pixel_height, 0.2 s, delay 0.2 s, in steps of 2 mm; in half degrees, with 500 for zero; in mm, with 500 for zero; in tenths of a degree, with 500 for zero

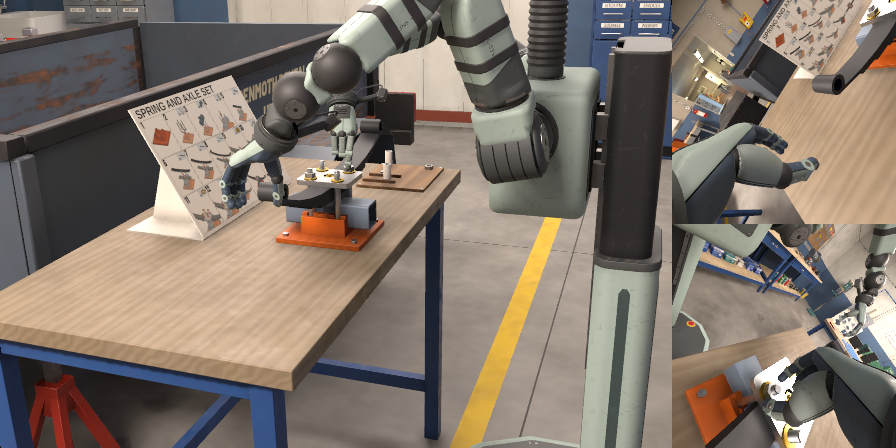R 11 442 1597, 0 100 -4, -6 -4 -100, 16, tips 13 20 104, 13 60 105, 6 37 58, -8 34 52. L -133 390 1193, 0 100 0, 82 0 -57, 40, tips 37 -22 103, 17 -75 105, 6 -75 107, -11 -74 102. Base. Camera 1388, -1 34 94, 100 3 0

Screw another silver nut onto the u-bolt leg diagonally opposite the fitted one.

R348163471500411501499t500499500i500500500m499499504r500500503 L257202499500500500499t500500500i500501500m500501500r500499500 B500500500
